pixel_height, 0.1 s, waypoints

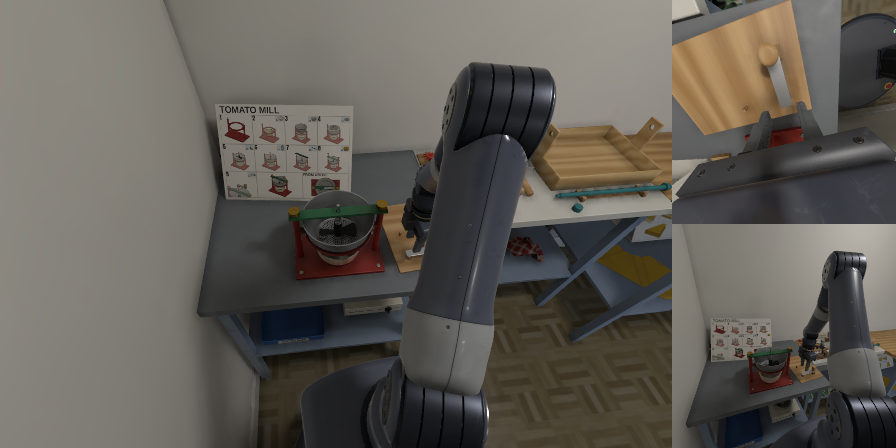R 211 694 502, 0 100 1, 21 1 -98, 38. Base. Head -12 51. Camera 777, 0 78 63, 100 0 0

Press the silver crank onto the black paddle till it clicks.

R413240084500501500500 B501501500 E501500
